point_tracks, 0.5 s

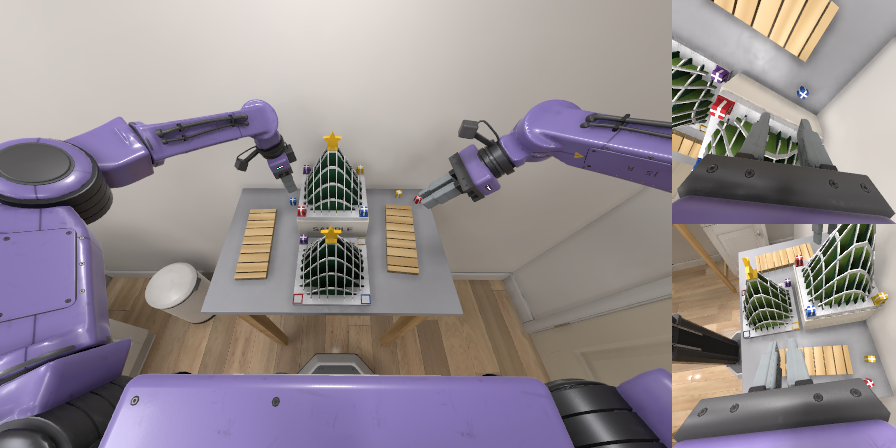R 203 -57 496, -64 44 63, 0 -82 58, 13. L -140 -125 677, 16 50 85, -36 -77 52, 40. Base. Head 0 54. Camera 1502, 0 -58 -81
0: (484.7, 164.5, 0.421)
1: (428.9, 203.1, 0.486)
2: (425.3, 191.7, 0.506)
10: (273.1, 150.6, 0.575)
11: (286.1, 175.0, 0.693)
12: (291.2, 188.5, 0.661)
base: (0.000, 0.000, 0.000)
head: (0.006, 0.951)

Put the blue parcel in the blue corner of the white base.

0: (484.8, 164.5, 0.421)
1: (428.9, 203.2, 0.486)
2: (425.4, 191.8, 0.506)
10: (276.0, 156.2, 0.649)
11: (289.9, 179.4, 0.763)
12: (287.8, 192.4, 0.728)
head: (0.008, 0.949)
